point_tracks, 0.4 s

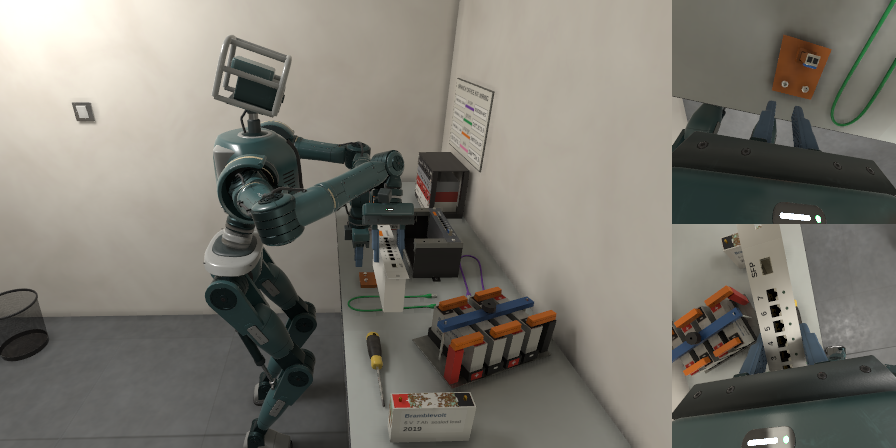R 118 74 911, 1 100 -2, -100 1 -3, 42. L 69 110 1233, -1 90 44, 5 44 -90, 24. Base. Camera 712, 0 -90 -44
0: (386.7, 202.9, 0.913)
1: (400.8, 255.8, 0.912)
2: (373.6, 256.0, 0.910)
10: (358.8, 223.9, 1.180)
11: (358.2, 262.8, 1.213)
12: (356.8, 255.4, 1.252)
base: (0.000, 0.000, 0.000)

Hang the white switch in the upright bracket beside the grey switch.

0: (386.4, 202.1, 0.913)
1: (398.0, 255.0, 0.912)
2: (376.0, 255.2, 0.910)
10: (359.4, 225.0, 1.182)
11: (358.8, 263.8, 1.215)
12: (357.4, 256.4, 1.254)
